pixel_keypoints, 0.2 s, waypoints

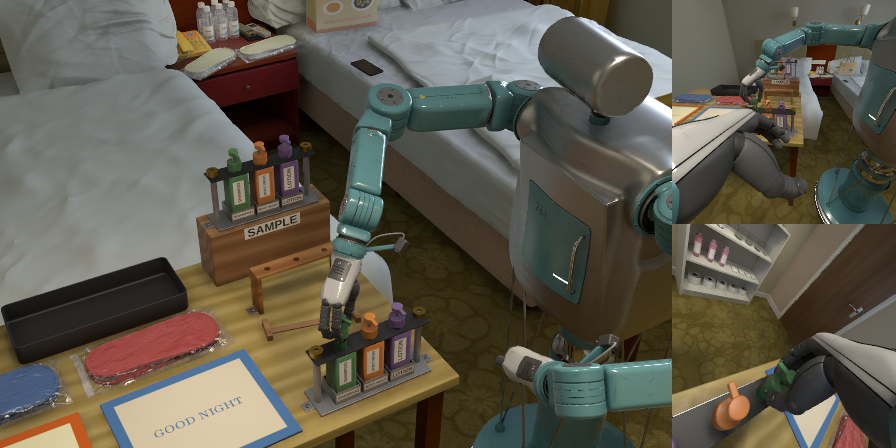R 9 192 1577, 1 84 54, -50 48 -72, 26, tips 15 26 125, 24 66 125, 7 67 125. L 324 241 1358, 39 34 86, 81 32 -49, 58, tips 15 -10 124, 24 -83 125, 7 -83 125. Base. Camera 1220, -1 -83 -56

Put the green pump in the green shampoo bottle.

R503582504508652500500665507t501512497i499495499m500495498 L685701500724739499677707501t500500500i500500500m500500500 B500500500
